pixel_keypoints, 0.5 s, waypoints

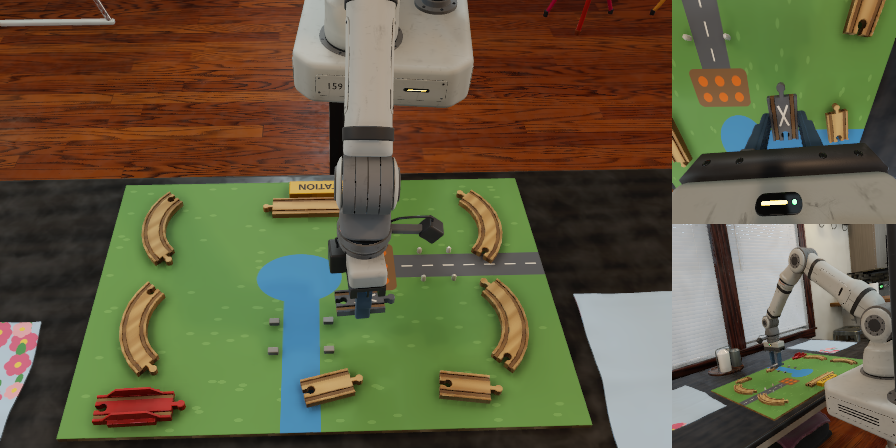R 35 105 925, -1 68 73, 10 73 -68, 37. Camera 828, 0 -68 -74

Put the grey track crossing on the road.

R563489534547558523568587539
